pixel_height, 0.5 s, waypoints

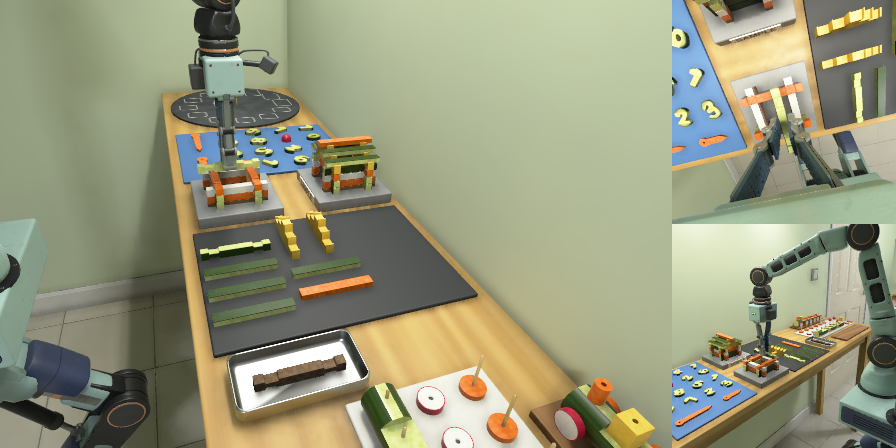R -184 338 767, 0 100 -1, 35 -1 -94, 13. Base. Camera 448, 3 53 85, 100 -5 0

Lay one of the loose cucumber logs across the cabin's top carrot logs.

R228150102501500499498 B500500500
